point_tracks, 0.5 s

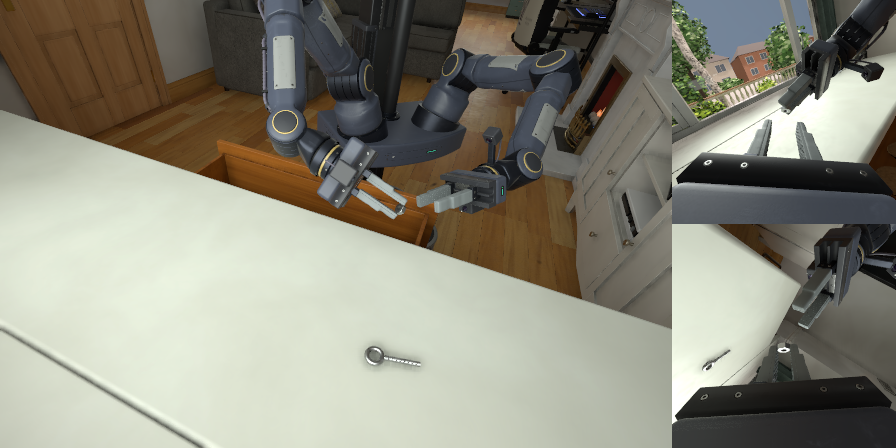R 98 -30 540, 81 58 -12, 54 -81 -23, 17. L 168 -38 570, -87 32 -38, -46 -25 85, 34. Camera 694, 6 -75 -66
0: (335.5, 164.7, 0.555)
1: (387.7, 213.9, 0.544)
2: (400.6, 195.7, 0.536)
10: (479.6, 183.0, 0.615)
11: (420.6, 198.6, 0.593)
12: (442.7, 204.7, 0.547)

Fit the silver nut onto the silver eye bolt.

0: (340.8, 165.0, 0.555)
1: (397.4, 208.4, 0.542)
2: (404.2, 198.3, 0.538)
10: (475.5, 184.1, 0.611)
11: (416.1, 200.0, 0.588)
12: (438.0, 206.2, 0.542)
